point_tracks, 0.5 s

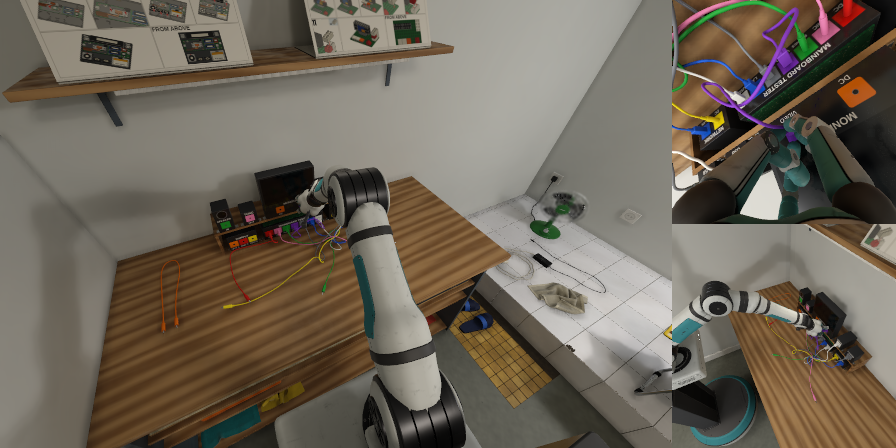R -128 -68 1113, -31 15 94, -30 -95 6, 38, tips 0 28 100, 9 0 147, 13 18 149, -5 30 142, -7 1 146. Base. Camera 866, 0 -73 -68
0: (311.3, 200.3, 1.001)
1: (306.9, 213.4, 1.111)
2: (302.9, 200.6, 1.115)
3: (0.000, 0.028, 0.100)
4: (0.009, 0.000, 0.147)
5: (0.013, 0.018, 0.149)
6: (-0.005, 0.030, 0.142)
7: (-0.007, 0.001, 0.146)
base: (0.000, 0.000, 0.000)

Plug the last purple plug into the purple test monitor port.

0: (311.5, 200.7, 0.999)
1: (307.2, 214.1, 1.110)
2: (303.0, 200.9, 1.113)
4: (0.022, -0.004, 0.147)
5: (0.017, 0.023, 0.146)
6: (-0.014, 0.020, 0.146)
7: (-0.018, -0.003, 0.147)
